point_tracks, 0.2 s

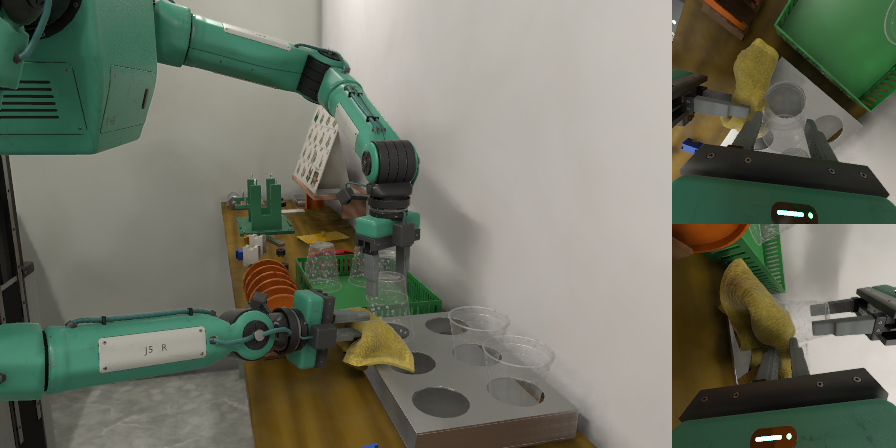R 39 164 879, 82 4 58, 14 -98 -13, 16. L 87 102 917, 0 97 23, 76 -15 63, 60. Base. Camera 452, 0 -97 -23
0: (296.0, 328.5, 0.810)
1: (357.3, 333.6, 0.881)
2: (360.5, 312.5, 0.876)
10: (387.5, 214.4, 0.889)
11: (401.8, 277.9, 0.942)
12: (369.2, 288.4, 0.892)
base: (0.000, 0.000, 0.000)

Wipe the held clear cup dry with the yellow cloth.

0: (291.4, 331.7, 0.820)
1: (352.8, 334.6, 0.891)
2: (355.4, 317.6, 0.887)
10: (387.0, 214.9, 0.889)
11: (400.3, 278.8, 0.941)
12: (369.0, 288.6, 0.892)
